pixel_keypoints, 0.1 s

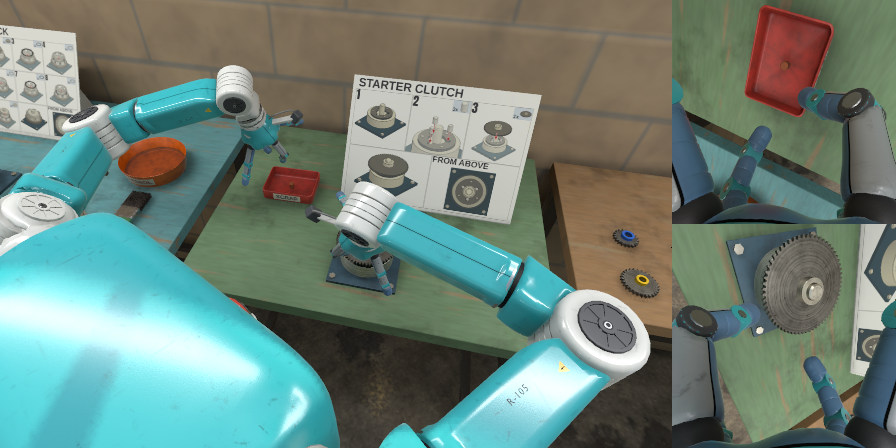R 49 35 775, 4 22 98, 90 -42 6, 52, tips 0 -32 123, 96 0 109, 0 33 123, -96 0 109. L -141 -162 989, 23 41 88, 75 51 -43, 34, tips 0 23 123, 96 0 109, 0 -24 124, -96 0 109. Base. Camera 756, 0 -69 -73

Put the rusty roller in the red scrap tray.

R528507500510539500543516500t500500500i499500500m500501500r500500500 L409350473443400477425383480i500500500m500500500r500500500 B500500500
